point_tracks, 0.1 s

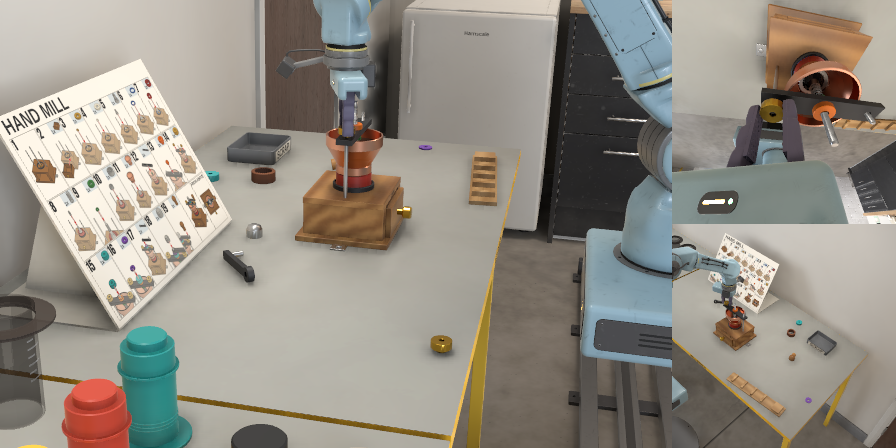R 14 -155 1464, -1 94 34, -13 -34 93, 24. Base. Camera 1312, 2 -94 -35
0: (345.6, 44.5, 1.423)
1: (346.2, 126.0, 1.443)
2: (342.3, 119.1, 1.484)
base: (0.000, 0.000, 0.000)

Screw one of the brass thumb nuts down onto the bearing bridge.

0: (348.6, 45.3, 1.423)
1: (344.2, 125.9, 1.448)
2: (349.5, 120.3, 1.481)
